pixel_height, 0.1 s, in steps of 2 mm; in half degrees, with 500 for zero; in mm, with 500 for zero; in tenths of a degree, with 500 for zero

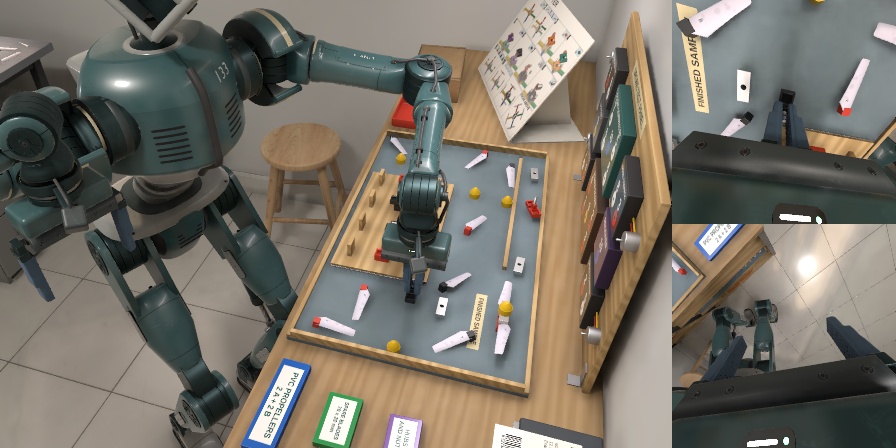R -342 530 553, 0 100 0, -66 0 -75, 110. L 117 775 736, 0 100 0, -95 0 31, 7. Base. Camera 1589, -2 65 76, 100 3 0

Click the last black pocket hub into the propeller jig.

R087263530 L410265421500475500493 B500500500
